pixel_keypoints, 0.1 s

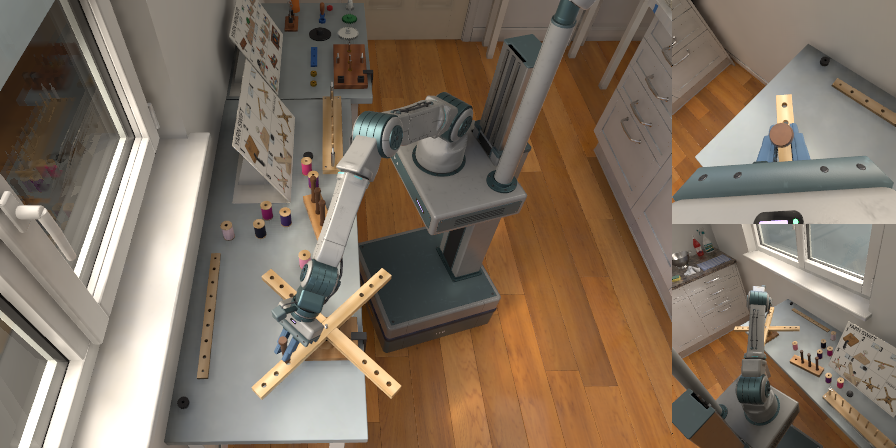R -124 302 1211, -40 83 40, -72 -55 42, 15. Base. Camera 2065, 0 -61 -79

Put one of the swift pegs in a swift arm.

R459642493444704495436693493 B500500500
